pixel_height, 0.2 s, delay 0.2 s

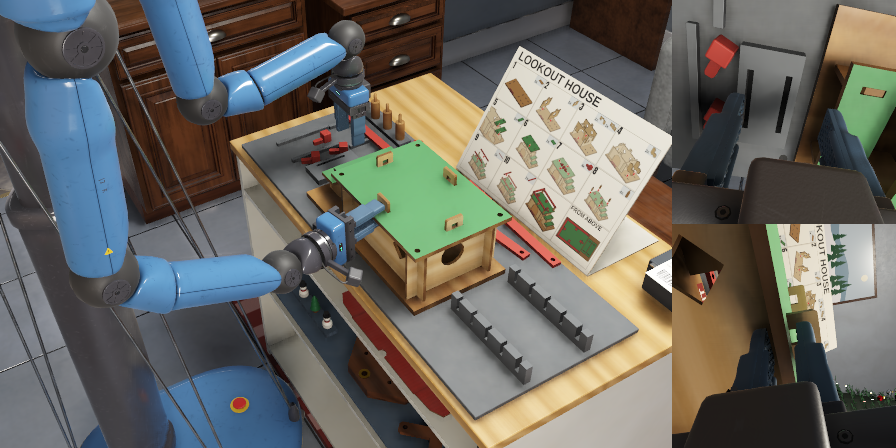R 31 912 1101, 75 0 66, 0 -100 0, 20. L -12 949 1430, 0 100 1, 49 0 -87, 58. Base. Camera 1063, -3 65 76, 100 5 0

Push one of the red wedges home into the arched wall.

R369216150 L345133107499506503491 B500500500
